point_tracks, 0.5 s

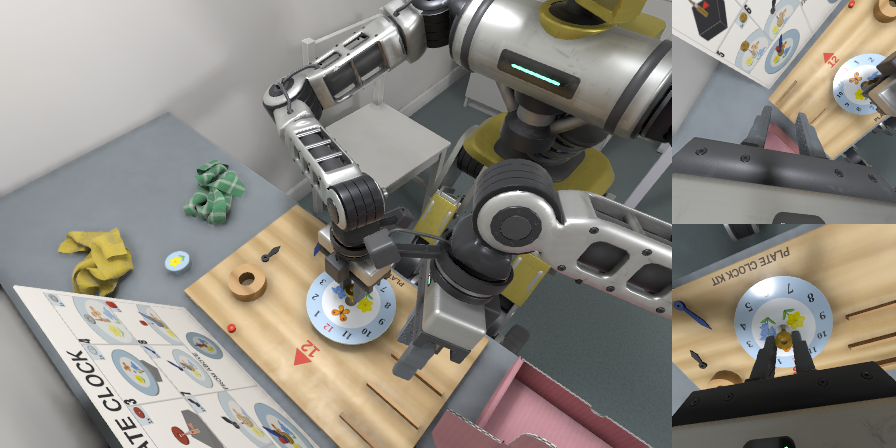R 27 107 690, 1 64 77, 67 56 -48, 23. L 78 140 455, -31 74 60, 23 -55 80, 35. Base. Camera 1387, -1 -64 -77
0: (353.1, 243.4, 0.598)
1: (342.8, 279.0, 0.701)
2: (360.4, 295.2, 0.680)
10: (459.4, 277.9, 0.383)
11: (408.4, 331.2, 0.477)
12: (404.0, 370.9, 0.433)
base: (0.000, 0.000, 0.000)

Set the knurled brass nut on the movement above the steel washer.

0: (352.7, 243.4, 0.598)
1: (345.0, 286.2, 0.691)
2: (357.2, 287.4, 0.689)
